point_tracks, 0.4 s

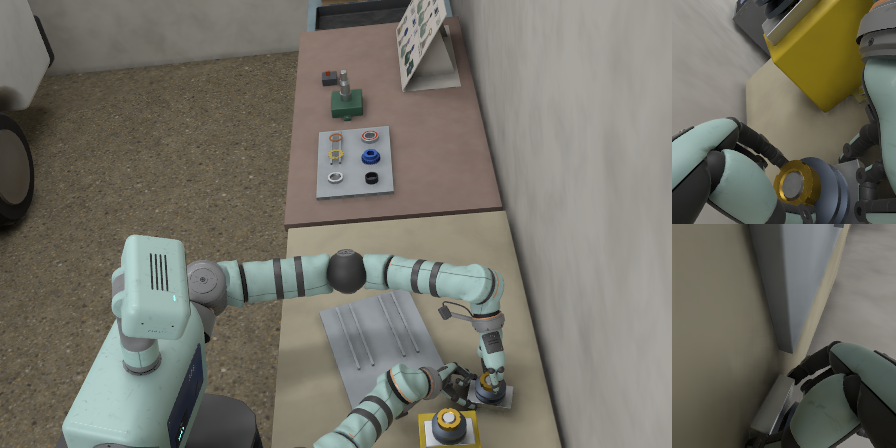R 290 352 1629, 83 52 18, 27 -66 70, 34, tips 13 8 105, 13 70 105, 6 38 53. L 314 316 1584, 11 74 67, -22 -64 74, 24, tips 13 -15 105, 13 -65 106, 6 -37 53. Base. Camera 1383, -12 -74 -66
0: (427.0, 363.2, 1.607)
1: (471.8, 402.0, 1.610)
2: (475.5, 381.1, 1.647)
3: (0.013, 0.008, 0.105)
4: (0.013, 0.070, 0.105)
5: (0.006, 0.038, 0.053)
10: (491.1, 341.0, 1.504)
11: (485.8, 370.1, 1.601)
12: (493.7, 387.0, 1.568)
13: (0.013, -0.015, 0.105)
14: (0.013, -0.065, 0.106)
15: (0.006, -0.037, 0.053)
base: (0.000, 0.000, 0.000)

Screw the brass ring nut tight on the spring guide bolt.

0: (426.9, 363.1, 1.608)
1: (472.2, 399.0, 1.616)
2: (474.9, 383.8, 1.643)
3: (0.016, 0.035, 0.100)
4: (0.016, 0.043, 0.099)
10: (489.6, 341.1, 1.505)
11: (477.0, 374.7, 1.595)
12: (500.3, 383.1, 1.574)
13: (0.014, -0.010, 0.105)
14: (0.013, -0.070, 0.106)
15: (0.006, -0.037, 0.054)
